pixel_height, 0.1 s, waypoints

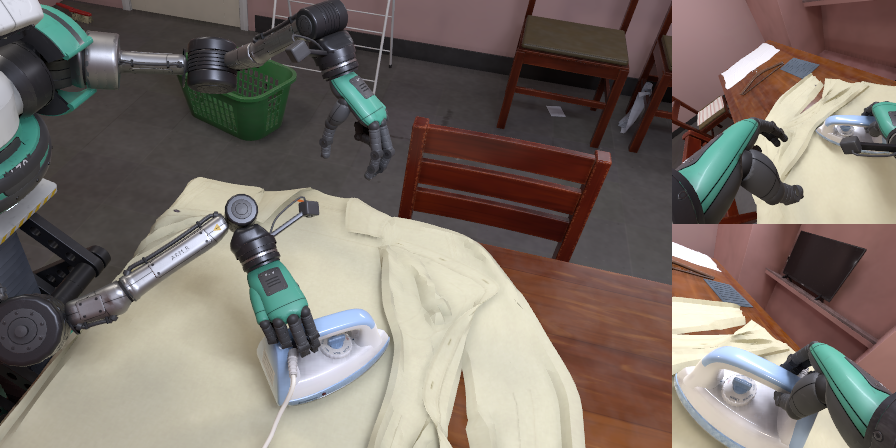R -8 739 570, 29 94 -18, 35 -28 -89, 8, tips 14 33 123, 23 58 125, 6 53 123, -10 40 62, -21 40 56. L 50 553 798, -17 98 -14, -88 -8 47, 69, tips 15 -5 125, 24 -89 126, 6 -89 125, -10 -40 66, -21 -39 60. Camera 840, 3 65 76, 100 -5 0

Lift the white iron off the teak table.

R304339106501501499492t504520493i498485494m500494497r500500500l500500499 L347159286500500500501t500500500i500499500m501500500r500500501l500499500
